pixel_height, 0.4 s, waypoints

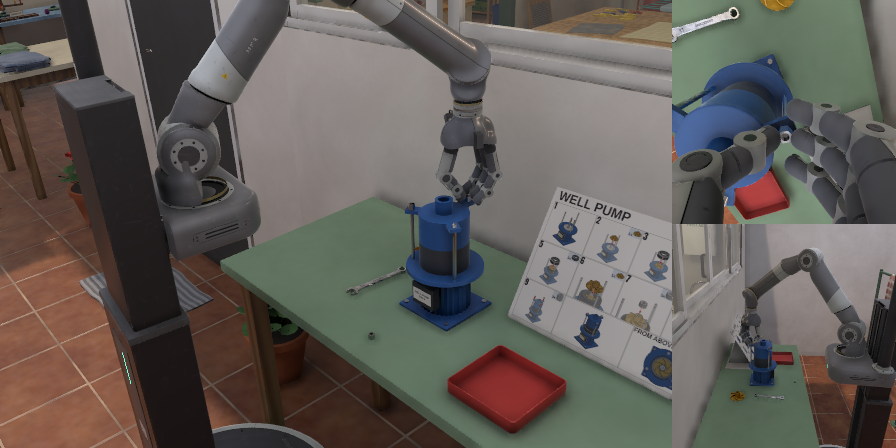R 237 628 1349, 0 100 0, 97 0 23, 9, tips 0 -16 175, 30 10 177, 0 17 178, -30 12 176. Camera 891, -4 45 89, 100 8 0

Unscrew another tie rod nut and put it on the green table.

R466190262500402501491t500505499i500500500m500494498r500500500
